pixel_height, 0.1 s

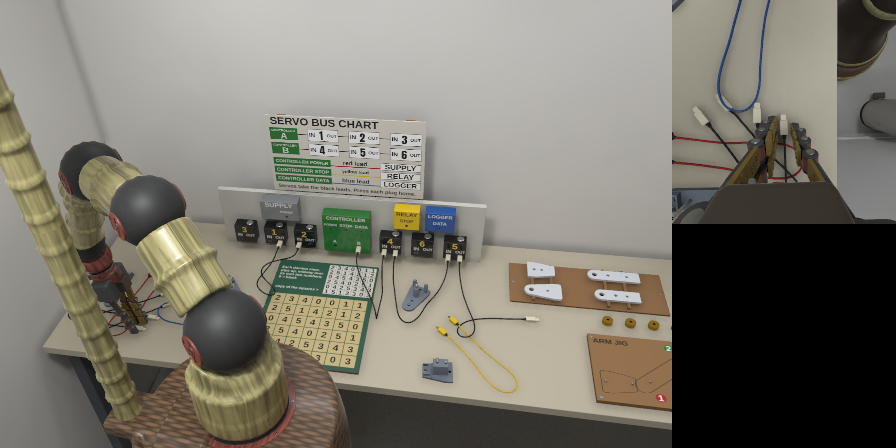R -599 1237 1140, 17 98 -3, -18 0 -98, 21. Base. Camera 1264, -3 63 77, 100 5 0

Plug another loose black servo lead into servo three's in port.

R134323022501499500500 B500500500
